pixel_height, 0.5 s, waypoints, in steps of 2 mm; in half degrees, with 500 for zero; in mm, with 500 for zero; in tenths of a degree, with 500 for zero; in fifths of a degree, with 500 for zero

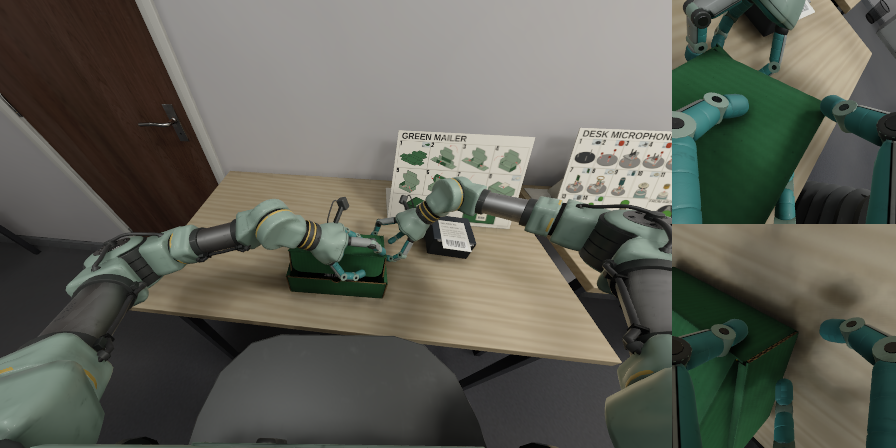R 148 531 434, -54 84 4, 78 52 -33, 70, tips 0 -43 146, 37 21 145, -37 22 146. L 74 437 325, 80 58 13, 59 -74 -32, 71, tips 0 43 146, 38 -21 146, -39 -21 146. Base. Head 1 45. Camera 1375, 0 71 70, 100 0 0

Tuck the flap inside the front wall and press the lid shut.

R386239424500500500501t500500500i500500500m500499501 L367258466456497527499t500500500i500499500m505496499 B500501500 E500500
